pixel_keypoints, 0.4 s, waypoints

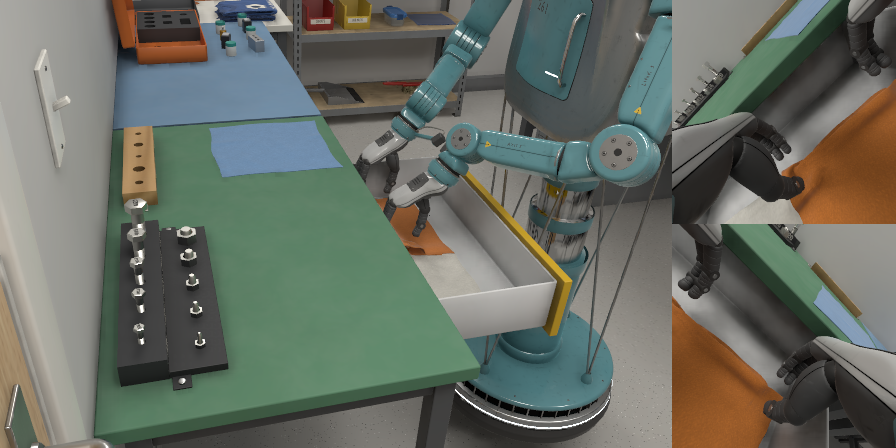R 91 -80 1443, -4 84 53, -97 11 -24, 37, tips 15 21 124, 21 73 126, 4 73 125. L 138 17 1292, -4 85 53, 97 -11 24, 37, tips 15 -21 124, 21 -73 125, 4 -73 125. Base. Camera 1430, 4 -85 -53

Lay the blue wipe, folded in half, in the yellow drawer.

R558308466566385468540388467t500500500i500499500m500499500 L590361461595444463571447464t500500500i500500500m500501500 B500500500
